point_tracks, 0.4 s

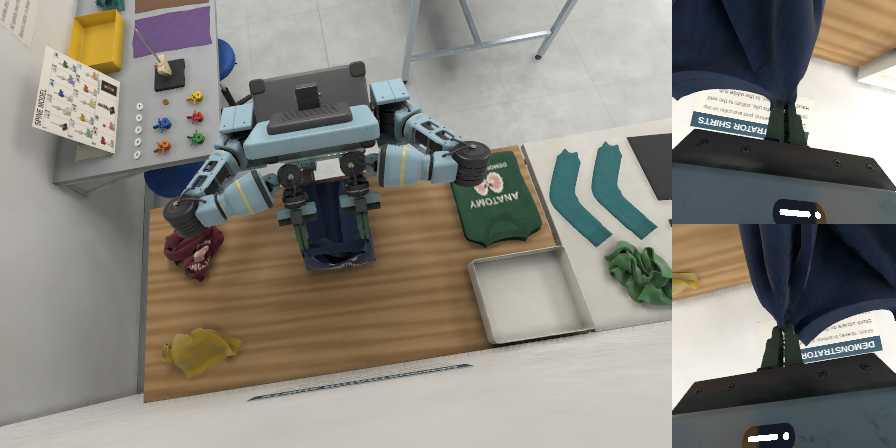R -96 63 1020, 18 96 23, 98 -18 -2, 4. L 84 29 1006, 16 96 24, 99 -16 -3, 4. Base. Camera 1270, -9 -32 -94
0: (294.8, 205.1, 0.993)
1: (299.0, 244.7, 1.021)
2: (306.9, 243.3, 1.020)
10: (357.6, 193.2, 0.977)
11: (367.5, 232.3, 1.006)
12: (359.6, 233.6, 1.007)
base: (0.000, 0.000, 0.000)

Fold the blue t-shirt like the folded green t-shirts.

0: (294.8, 205.1, 0.993)
1: (298.8, 244.8, 1.021)
2: (307.2, 243.2, 1.020)
10: (357.5, 193.1, 0.977)
11: (367.8, 232.2, 1.006)
12: (359.4, 233.6, 1.006)
